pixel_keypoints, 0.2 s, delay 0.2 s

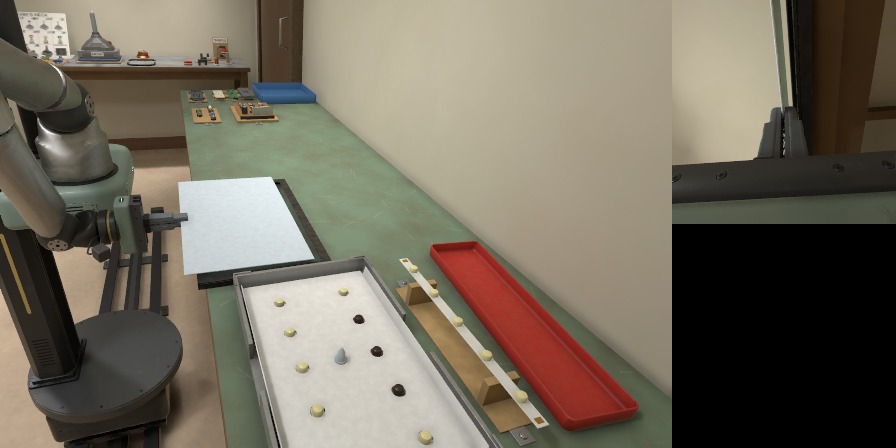R -321 -8 899, 94 -10 31, -6 88 48, 2. Base. Camera 461, 6 -87 -48

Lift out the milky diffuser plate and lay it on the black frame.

R284509508346490505347511511 B500500500
